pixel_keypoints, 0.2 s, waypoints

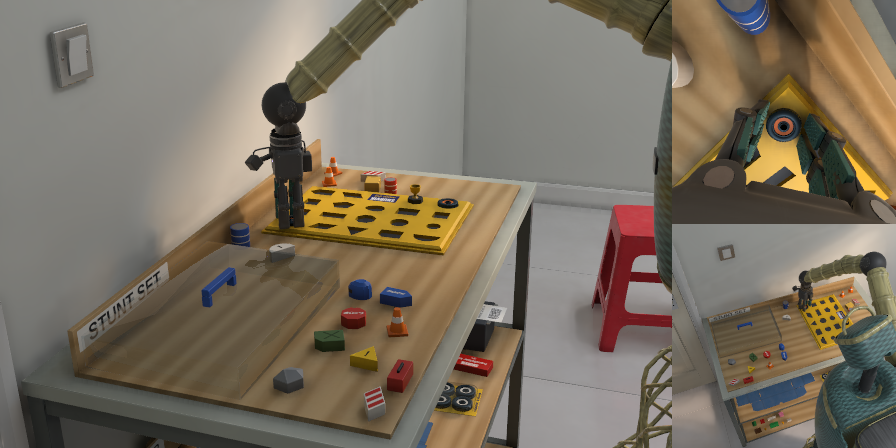R -95 -20 1817, 3 92 38, -17 -37 91, 48. Camera 1512, -3 -92 -38

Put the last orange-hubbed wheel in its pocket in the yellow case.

R450388498455480498451462498
